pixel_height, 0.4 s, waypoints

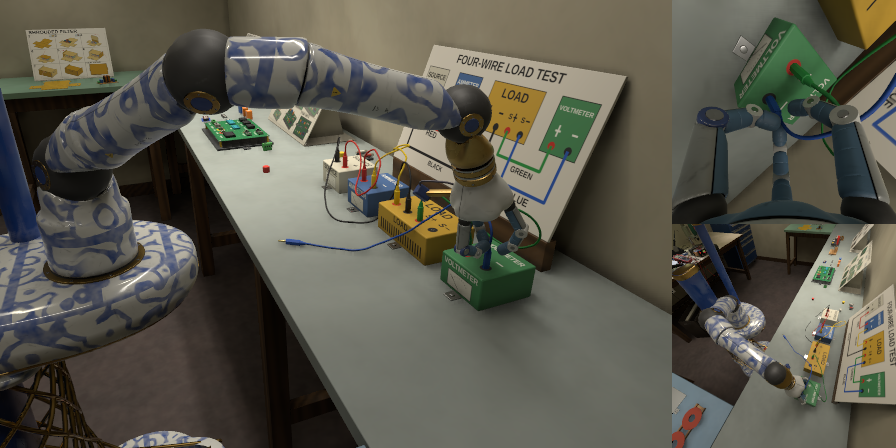R 250 376 715, 34 91 25, 76 -42 50, 17, tips 0 -13 127, 18 3 142, -18 4 141. Base. Camera 474, 0 43 91, 100 0 0

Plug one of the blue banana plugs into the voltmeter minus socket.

R490245098500500500498t500500501i497506505m503505505 B500500500
